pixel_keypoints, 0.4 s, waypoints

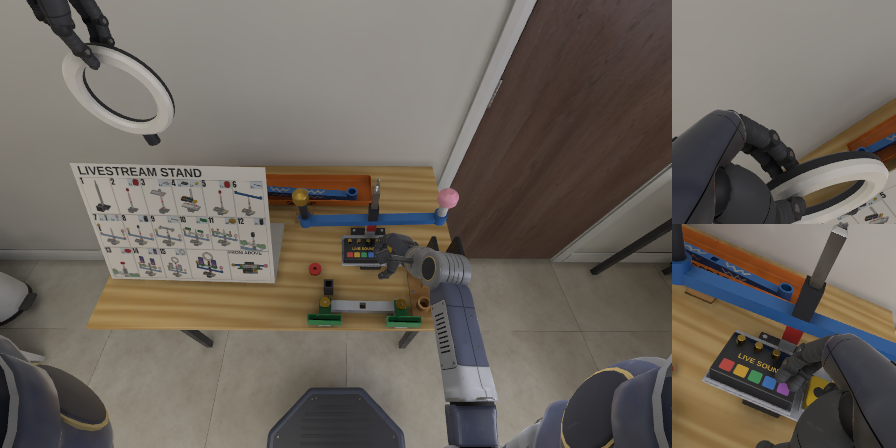R 114 97 758, -33 53 78, 2 -82 57, 55, tips 15 12 124, 23 82 126, 7 82 126, -10 40 66, -22 39 60. L -363 -259 453, 0 57 82, 1 82 -57, 16, tips 15 -30 125, 25 -60 126, 6 -61 125, -10 -43 56, -22 -42 51. Base. Head 0 55. Camera 804, 0 -57 -82

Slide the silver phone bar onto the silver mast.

R547583509528635506527588512t500500500i500500500m500501500r500500500l500500499 L194113499258249508263238490t505471489i496517493m499510496r500501500l501500500 B500500500
